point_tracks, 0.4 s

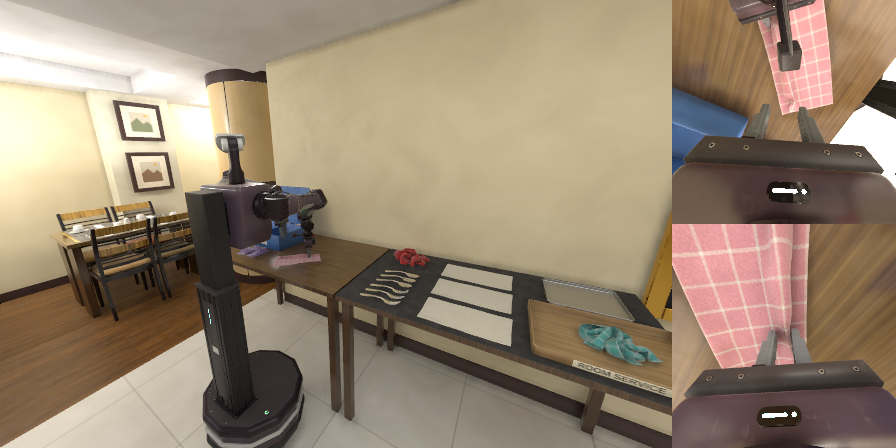R -179 204 1687, 2 94 33, -12 -33 94, 20. L -337 69 1654, 13 96 24, -23 26 -94, 41. Base. Camera 656, -3 -96 -26
0: (307.1, 237.1, 1.647)
1: (308.1, 255.1, 1.668)
2: (308.0, 252.4, 1.706)
10: (279.9, 215.8, 1.625)
11: (281.1, 235.1, 1.625)
12: (285.1, 232.2, 1.682)
base: (0.000, 0.000, 0.000)

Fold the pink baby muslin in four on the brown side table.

0: (307.1, 237.1, 1.647)
1: (308.1, 255.0, 1.671)
2: (308.0, 252.7, 1.703)
10: (279.9, 215.8, 1.625)
11: (281.2, 235.1, 1.625)
12: (285.1, 232.2, 1.682)
